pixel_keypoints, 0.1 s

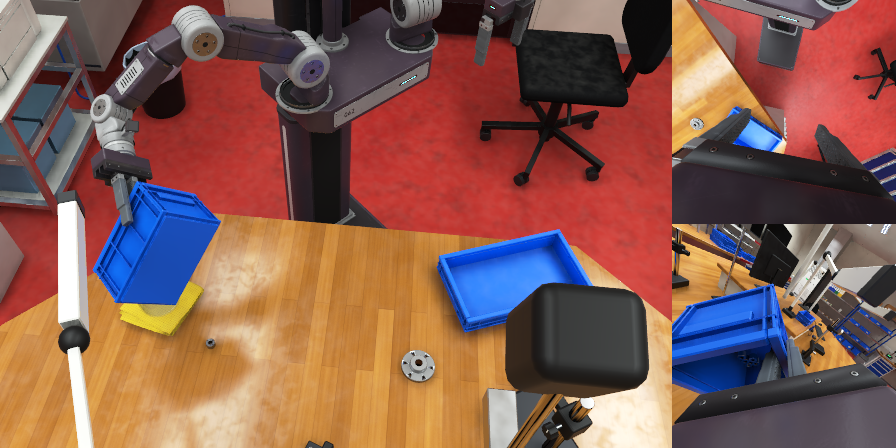R -410 -9 1244, 29 88 -37, -60 -13 -79, 12. L 370 -400 1412, 0 61 80, 78 -50 38, 110. Camera 1373, 0 -61 -79

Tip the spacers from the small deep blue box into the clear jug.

R285412513297484503289482511 L672168500679221500640254500
